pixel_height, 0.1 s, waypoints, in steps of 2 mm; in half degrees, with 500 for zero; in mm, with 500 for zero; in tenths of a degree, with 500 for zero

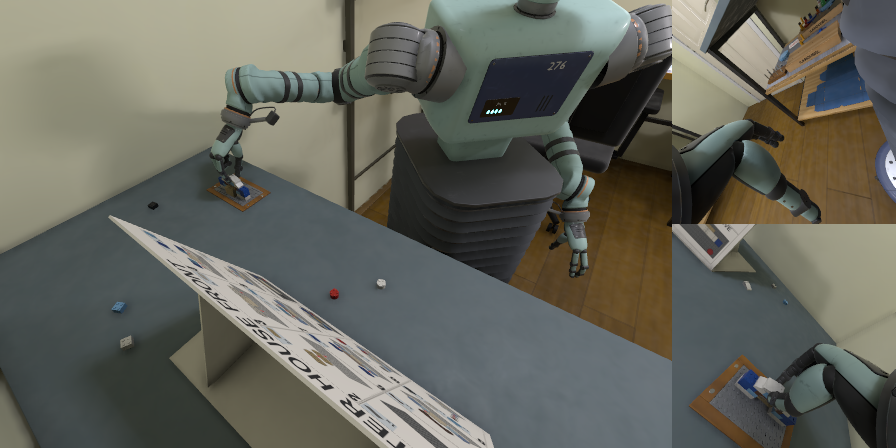R -259 431 638, 0 100 -1, -66 -1 -75, 4, tips 13 28 104, 13 51 105, 6 38 53. L 602 715 595, 0 100 1, -12 -1 99, 81, tips 13 10 103, 18 -89 104, 3 -90 105. Base. Camera 1286, -3 68 73, 100 4 0

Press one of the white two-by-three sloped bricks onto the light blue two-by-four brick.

R231175428500501500504t500497500i500503500m500500500 L562259285499500500500 B500500500
